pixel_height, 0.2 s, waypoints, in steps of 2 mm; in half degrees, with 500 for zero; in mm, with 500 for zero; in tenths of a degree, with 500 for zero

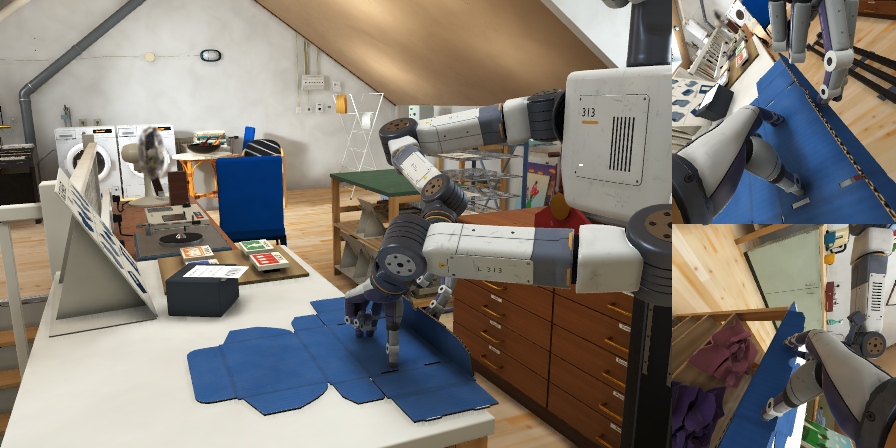R 136 359 970, -60 77 -21, 34 1 -94, 96, tips 15 -12 123, 23 106 124, 6 107 125, -10 40 66, -21 39 60. L 60 399 879, -7 100 0, 32 2 -95, 96, tips 14 11 123, 24 -105 124, 5 -107 125, -10 -40 66, -21 -39 60. Base. Camera 1264, -1 22 98, 100 3 0

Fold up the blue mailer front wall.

R403305449500501499500t500500500i501500500m496500500r500499501l500500501 L378350426498500498500t502499501i500500500m501498501r500500500l500501501
